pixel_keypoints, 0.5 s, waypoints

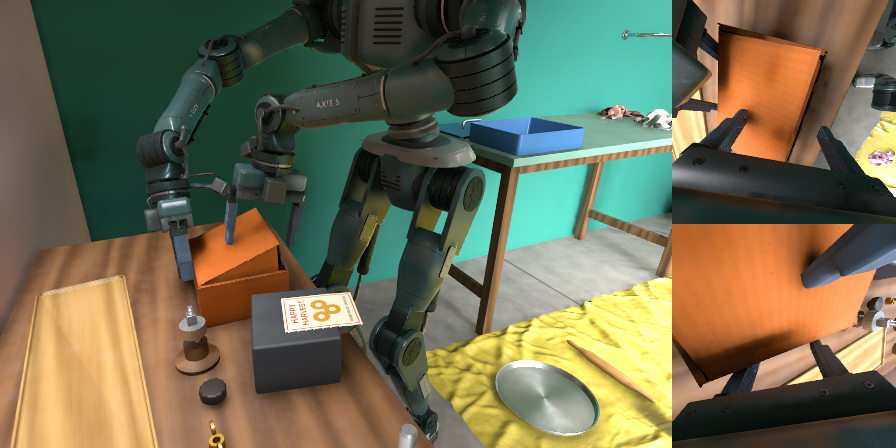R -254 81 716, 19 98 2, 39 -6 -92, 68. L -129 23 729, -19 93 31, 90 4 44, 97. Base. Camera 413, 0 -92 -40

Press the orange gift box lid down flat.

R336466500 L435438512463533516395540518 B500500500
